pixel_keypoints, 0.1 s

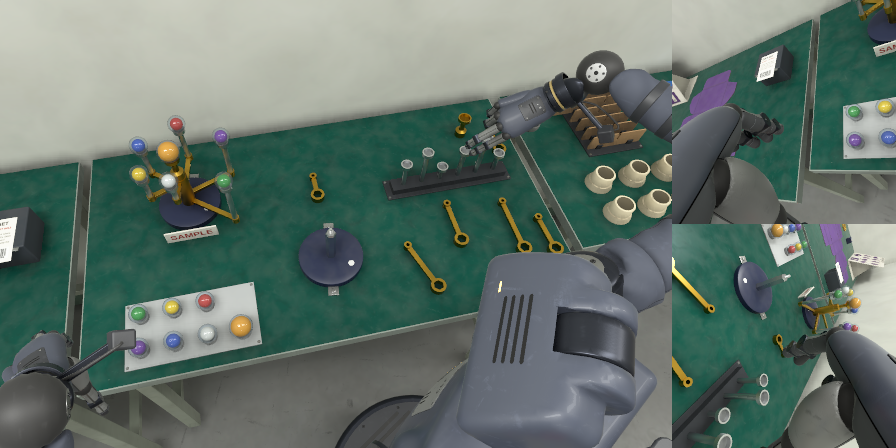R 328 -175 998, -19 15 97, -89 38 -23, 96, tips 15 -12 123, 23 106 124, 6 106 125, -10 40 66, -21 40 60. L -359 212 686, -1 53 85, 67 63 -39, 96, tips 15 12 123, 21 -106 124, 4 -106 125, -13 -107 122, -28 -104 102. Base. Camera 1008, 1 -53 -85

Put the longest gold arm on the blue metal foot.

R710347488704377486657408488t500500500i500500500r500500500l500500500 L203683500 B500500500
